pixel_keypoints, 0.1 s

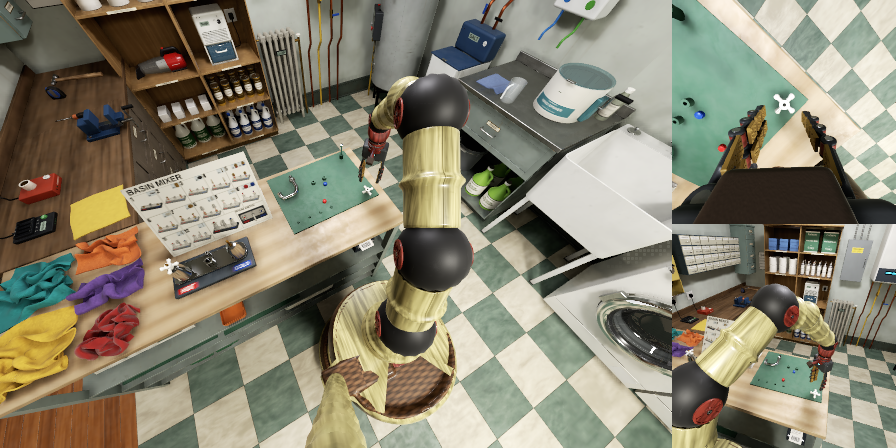R 149 -205 982, -1 51 86, 95 27 -15, 58. Base. Camera 861, 0 -50 -87

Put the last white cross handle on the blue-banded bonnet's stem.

R536403517523430515540436516 B500500500
